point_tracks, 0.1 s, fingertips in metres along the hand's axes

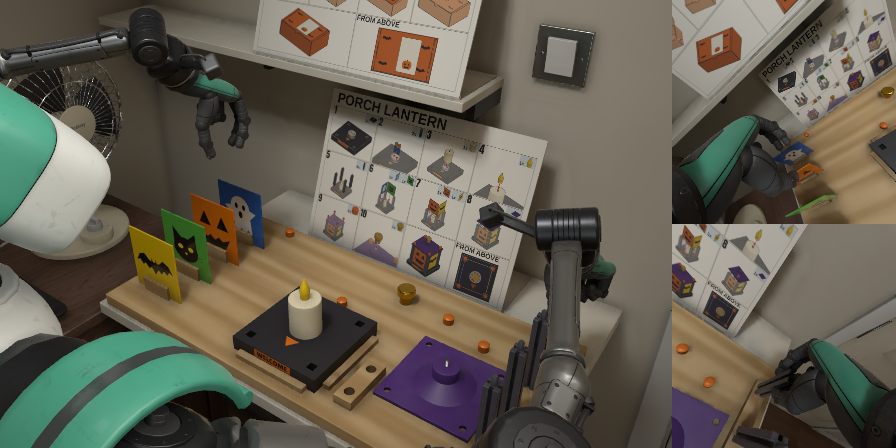R 318 121 954, 1 85 53, 60 -43 68, 17, tips 15 29 124, 24 61 126, 7 62 125, -10 40 65, -22 39 59. L -182 -128 1084, 0 85 52, -61 41 -68, 40, tips 15 -19 124, 24 -74 125, 7 -74 125, -10 -41 66, -21 -39 59. Base. Camera 1556, 0 -86 -52
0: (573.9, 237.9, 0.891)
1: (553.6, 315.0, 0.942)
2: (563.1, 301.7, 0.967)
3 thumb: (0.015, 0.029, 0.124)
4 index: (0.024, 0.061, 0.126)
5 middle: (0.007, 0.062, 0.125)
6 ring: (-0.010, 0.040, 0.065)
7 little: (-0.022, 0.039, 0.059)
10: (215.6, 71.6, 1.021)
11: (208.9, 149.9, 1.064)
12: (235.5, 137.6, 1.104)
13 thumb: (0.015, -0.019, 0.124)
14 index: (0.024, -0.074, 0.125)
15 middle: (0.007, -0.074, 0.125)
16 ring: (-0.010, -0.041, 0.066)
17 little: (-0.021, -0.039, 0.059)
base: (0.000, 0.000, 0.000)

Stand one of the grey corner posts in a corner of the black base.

0: (574.1, 226.5, 0.882)
1: (555.7, 301.9, 0.939)
2: (561.2, 294.4, 0.953)
3 thumb: (0.016, 0.040, 0.122)
4 index: (0.023, 0.055, 0.124)
5 middle: (0.006, 0.057, 0.123)
6 ring: (-0.010, 0.040, 0.063)
7 little: (-0.021, 0.039, 0.057)
10: (215.6, 71.6, 1.021)
11: (208.8, 150.0, 1.064)
12: (235.5, 137.6, 1.104)
14 index: (0.024, -0.075, 0.125)
